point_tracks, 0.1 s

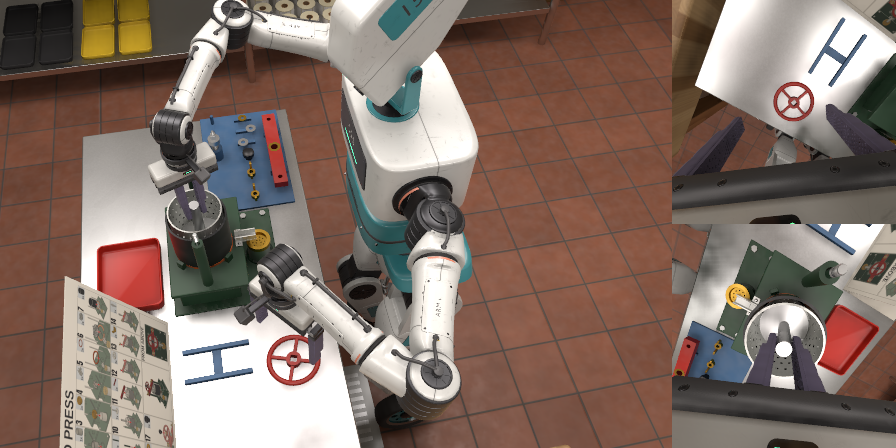R -310 -32 1476, -1 58 82, -85 42 -31, 23. L -94 219 1316, -1 57 82, -77 -53 36, 128. Base. Camera 1409, 1 -57 -82
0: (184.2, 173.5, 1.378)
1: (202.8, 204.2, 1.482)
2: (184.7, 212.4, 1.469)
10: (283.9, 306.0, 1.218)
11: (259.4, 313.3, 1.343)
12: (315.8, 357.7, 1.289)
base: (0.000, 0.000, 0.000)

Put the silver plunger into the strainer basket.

0: (184.2, 173.8, 1.378)
1: (205.4, 203.4, 1.485)
2: (182.2, 213.9, 1.468)
10: (283.8, 306.2, 1.218)
11: (259.3, 313.3, 1.343)
12: (315.7, 357.7, 1.290)
